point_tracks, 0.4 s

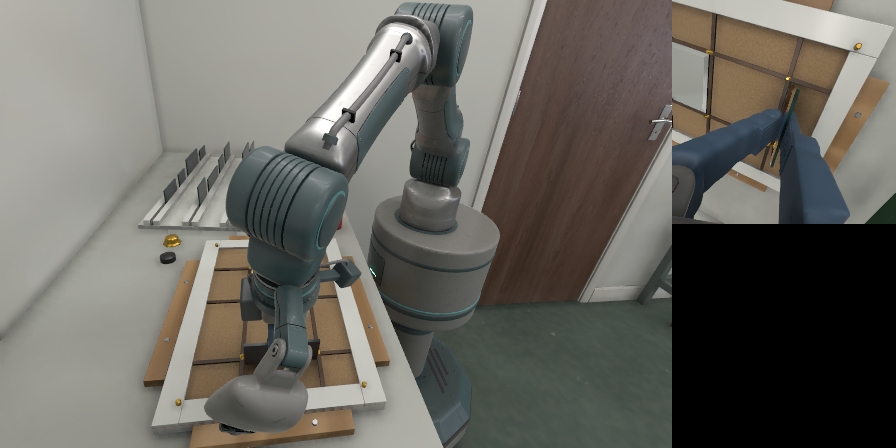R -69 163 448, -13 73 67, 14 69 -71, 4. Base. Camera 405, 8 -88 -48
0: (284.1, 295.1, 0.367)
1: (281.0, 341.3, 0.457)
2: (281.6, 358.7, 0.440)
base: (0.000, 0.000, 0.000)

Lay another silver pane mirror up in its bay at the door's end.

0: (282.3, 297.1, 0.366)
1: (280.0, 337.2, 0.462)
2: (280.8, 365.2, 0.435)
